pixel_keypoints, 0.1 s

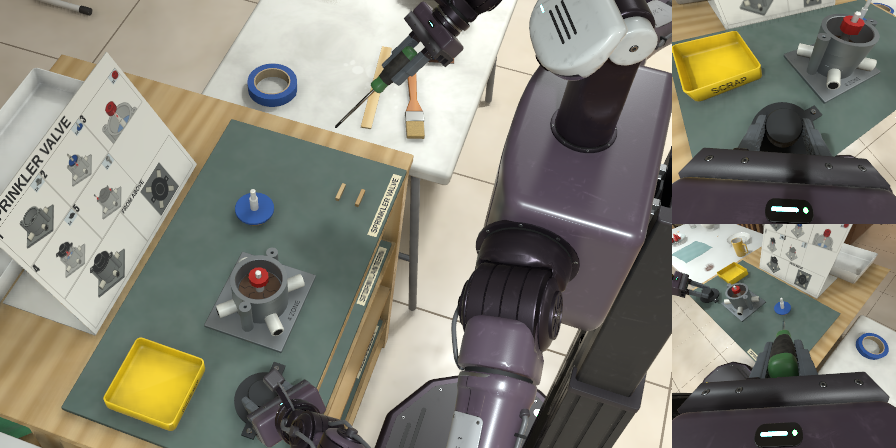R 106 -276 1627, -70 63 33, -42 -74 53, 29. L -120 285 1501, -45 -13 88, 82 -46 34, 51. Base. Camera 1434, 1 -58 -81

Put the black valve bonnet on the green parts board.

R606201500559276505555265495 L457788500451730503404776497 B500500500
